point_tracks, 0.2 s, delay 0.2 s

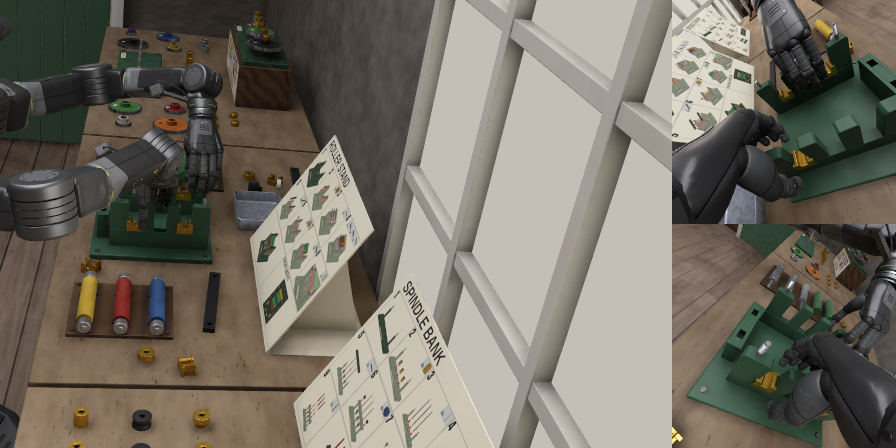R -389 -17 1773, -23 86 47, -9 -49 86, 56, tips 15 14 124, 21 80 126, 4 91 126, -12 91 122, -27 92 108. L -320 -97 1931, -22 89 40, -31 -45 84, 56, tips 15 -14 125, 21 -80 126, 4 -92 125, -12 -92 122, -28 -93 108. Base. Camera 918, 15 -88 -45
0: (150.5, 162.0, 1.717)
1: (141.1, 223.9, 1.740)
2: (144.8, 205.6, 1.806)
3: (0.015, 0.014, 0.124)
4: (0.021, 0.080, 0.126)
5: (0.004, 0.091, 0.126)
6: (-0.012, 0.091, 0.122)
7: (-0.027, 0.092, 0.108)
10: (198.4, 128.2, 1.883)
11: (187.1, 172.1, 1.963)
12: (193.2, 186.2, 1.899)
13: (0.015, -0.014, 0.125)
14: (0.021, -0.080, 0.126)
15: (0.004, -0.092, 0.125)
16: (-0.012, -0.092, 0.122)
17: (-0.028, -0.093, 0.108)
base: (0.000, 0.000, 0.000)

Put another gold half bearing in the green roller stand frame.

0: (151.9, 143.8, 1.699)
1: (142.4, 206.1, 1.724)
2: (145.9, 189.2, 1.787)
3: (0.016, 0.014, 0.124)
4: (0.022, 0.081, 0.125)
5: (0.004, 0.083, 0.125)
6: (-0.012, 0.083, 0.122)
7: (-0.028, 0.088, 0.109)
10: (201.8, 103.9, 1.862)
11: (188.5, 149.6, 1.938)
12: (198.9, 162.5, 1.882)
13: (0.015, -0.015, 0.125)
14: (0.021, -0.080, 0.125)
15: (0.004, -0.084, 0.125)
16: (-0.012, -0.084, 0.122)
17: (-0.028, -0.087, 0.109)
